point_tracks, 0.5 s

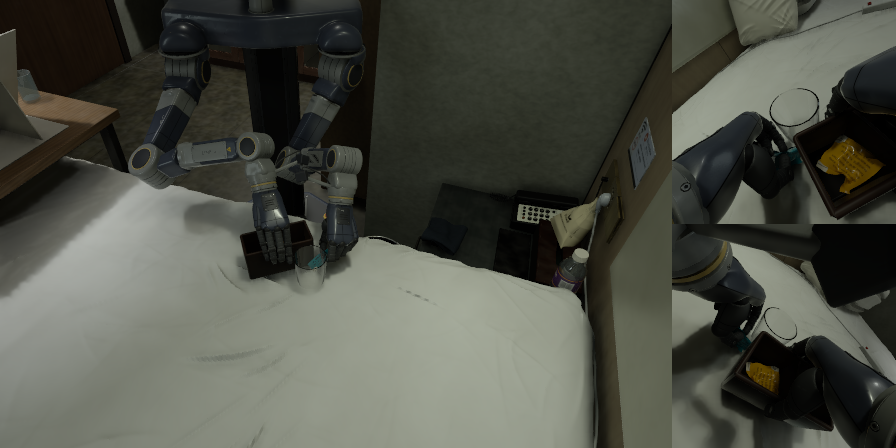R -131 49 1083, 1 78 63, 31 60 -74, 78, tips 15 2 125, 22 100 126, 4 90 126, -13 93 122, -27 96 107. L -29 81 1093, -31 75 59, -26 -66 70, 0, tips 17 -35 106, 19 -53 109, 7 -44 67, -10 -41 59, -22 -40 54. Base. Camera 1481, 1 -73 -68
0: (275.6, 203.3, 1.007)
1: (275.9, 231.2, 1.119)
2: (285.1, 257.0, 1.046)
3: (0.015, 0.002, 0.125)
4: (0.022, 0.100, 0.126)
5: (0.004, 0.090, 0.126)
6: (-0.013, 0.093, 0.122)
7: (-0.027, 0.096, 0.107)
10: (338.7, 218.9, 1.023)
11: (322.2, 253.4, 1.100)
12: (324.2, 259.3, 1.086)
13: (0.017, -0.035, 0.106)
14: (0.019, -0.053, 0.109)
15: (0.007, -0.044, 0.067)
16: (-0.010, -0.041, 0.059)
17: (-0.022, -0.040, 0.054)
base: (0.000, 0.000, 0.000)

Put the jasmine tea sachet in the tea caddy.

0: (274.7, 200.6, 1.008)
1: (274.8, 227.6, 1.118)
2: (282.7, 250.8, 1.060)
3: (0.014, 0.044, 0.120)
4: (0.022, 0.086, 0.129)
5: (0.004, 0.083, 0.125)
7: (-0.027, 0.091, 0.109)
10: (339.5, 216.6, 1.019)
11: (322.9, 251.5, 1.096)
12: (324.9, 257.4, 1.082)
13: (0.018, -0.039, 0.105)
14: (0.020, -0.049, 0.106)
15: (0.007, -0.044, 0.066)
17: (-0.021, -0.041, 0.053)
